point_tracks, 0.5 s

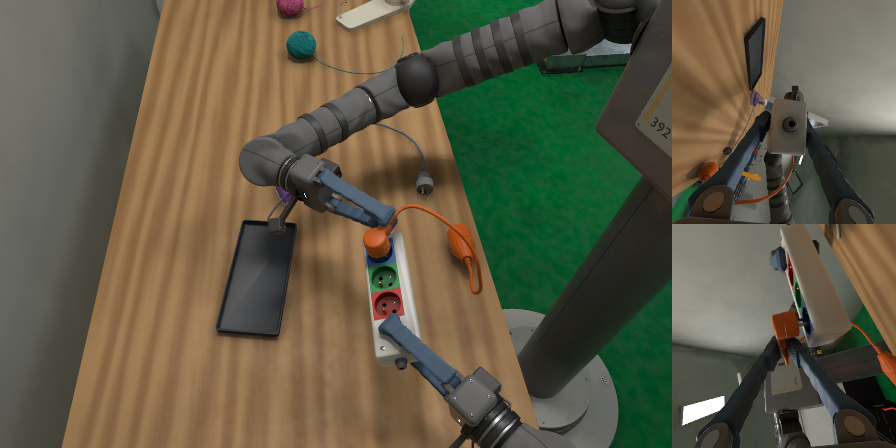R 75 -7 773, 79 42 -44, 21 49 84, 13. L 86 159 729, -65 -56 52, -23 -51 -83, 41. Camera 845, -1 -60 -80
0: (322.4, 188.1, 0.826)
1: (382.3, 213.1, 0.759)
2: (385.1, 223.8, 0.787)
10: (459.4, 394.3, 0.666)
11: (391.9, 326.1, 0.704)
12: (397.5, 340.1, 0.754)

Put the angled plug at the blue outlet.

0: (322.7, 193.8, 0.834)
1: (384.0, 220.3, 0.776)
2: (385.6, 226.4, 0.793)
10: (459.4, 394.3, 0.666)
11: (392.4, 327.2, 0.707)
12: (397.2, 339.0, 0.750)
